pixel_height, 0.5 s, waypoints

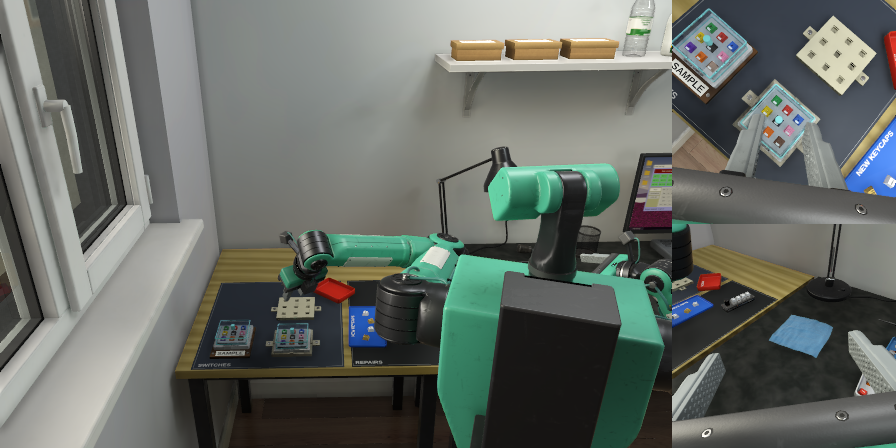R 591 679 1191, -58 31 75, 74 -17 65, 110. L -118 745 1199, -30 84 45, 84 0 55, 34. Base. Camera 924, -1 42 91, 100 1 0

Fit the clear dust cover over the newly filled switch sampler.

done
